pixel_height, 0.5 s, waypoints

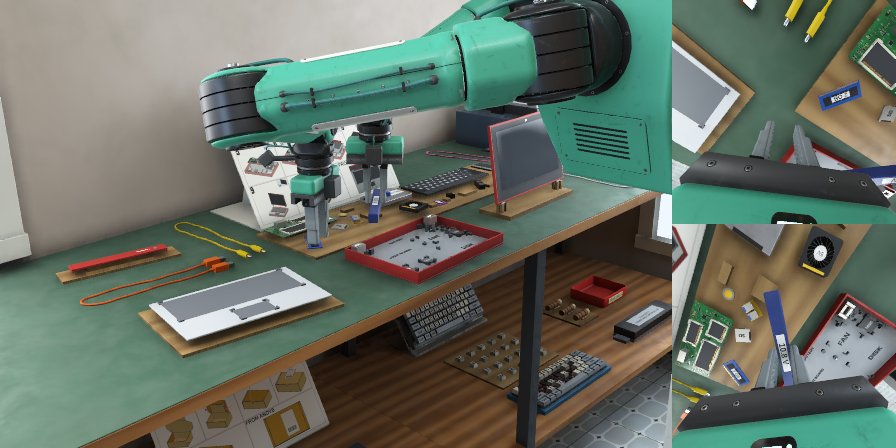R 64 501 1559, 0 100 -1, 99 0 -11, 18. L -51 520 1404, 1 100 0, 41 0 91, 29. Base. Camera 582, -1 34 94, 100 3 0

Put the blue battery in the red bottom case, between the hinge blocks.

R383202074500397501494 L308235060500491500500 B500500500
